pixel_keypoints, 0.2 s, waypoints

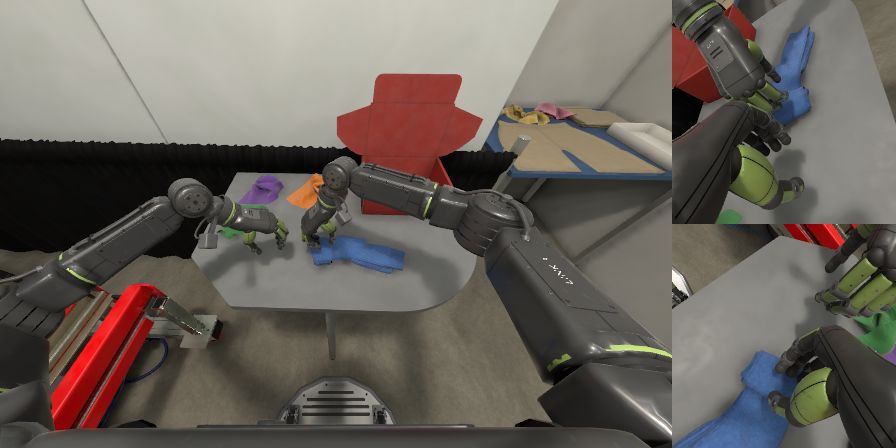R -30 52 637, 28 61 74, -95 29 12, 24, tips 16 31 123, 21 68 125, 4 71 125, -12 69 121, -28 71 109. L -177 62 593, 0 67 74, -93 27 -25, 40, tips 15 -19 124, 21 -75 125, 4 -74 125, -13 -75 122, -28 -77 109. Base. Head 0 48. Camera 1361, 0 -67 -74

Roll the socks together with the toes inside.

R458491507487524502475530505t500502499i500499500m500498500r500499500l500498500 L421486500420539498446527502t500500500i500500500m500500500l500499500 B500500500
